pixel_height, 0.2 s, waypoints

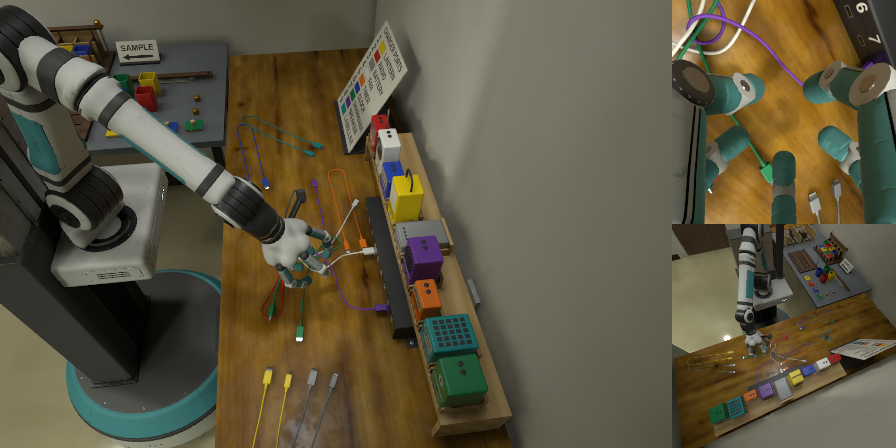R -42 788 523, 47 88 9, 19 0 -98, 52, tips 0 -34 147, 32 -10 147, 20 28 147, -20 27 147, -32 -10 147. Base. Camera 906, 1 78 63, 100 -1 0

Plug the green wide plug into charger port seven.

R307270118472441503501t500500500i500500500m500500500r500500500l500500500 B500500500
